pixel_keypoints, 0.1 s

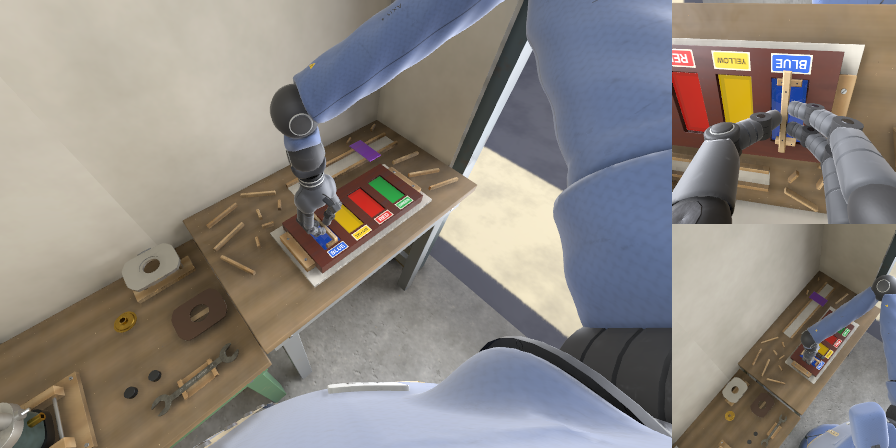R -38 -3 807, 9 54 84, -78 56 -28, 5, tips 0 -14 176, 15 14 178, -15 14 178. Base. Head -13 53. Camera 744, 0 -60 -80

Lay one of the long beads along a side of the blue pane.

R484452525492488522487493525t500509496i500494498m500493498 B500500500 E500499
